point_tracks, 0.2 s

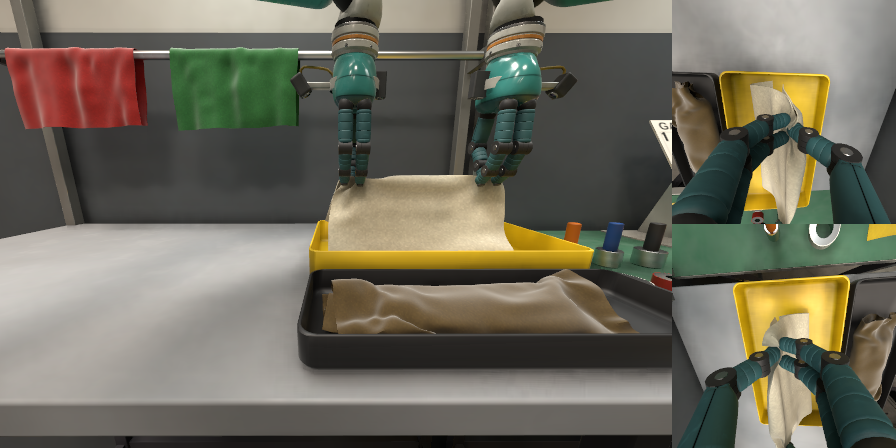R 226 -72 350, -1 96 28, 0 28 -96, 0, tips 0 -12 145, 12 2 145, -12 1 146. L 24 -73 351, 0 96 29, 1 -29 96, 0, tips 0 12 145, 12 -1 146, -12 -1 147. Base. Head 0 13. Camera 135, 0 -98 -22
0: (505.5, 82.1, 0.316)
1: (484.3, 173.4, 0.360)
2: (492.6, 174.6, 0.341)
3: (0.000, -0.012, 0.145)
4: (0.012, 0.002, 0.145)
5: (-0.012, 0.001, 0.146)
10: (353.3, 82.1, 0.317)
11: (351.0, 173.2, 0.361)
12: (351.6, 174.4, 0.342)
13: (0.000, 0.012, 0.145)
14: (0.012, -0.001, 0.146)
15: (-0.012, -0.001, 0.147)
base: (0.000, 0.000, 0.000)
head: (0.001, 0.219)

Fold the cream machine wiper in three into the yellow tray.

0: (505.3, 82.4, 0.317)
1: (484.0, 173.6, 0.360)
2: (492.6, 174.8, 0.341)
3: (0.000, 0.006, 0.136)
4: (0.012, -0.009, 0.139)
5: (-0.012, -0.014, 0.139)
13: (0.000, -0.006, 0.136)
14: (0.012, 0.011, 0.139)
15: (-0.012, 0.013, 0.139)
head: (0.001, 0.221)
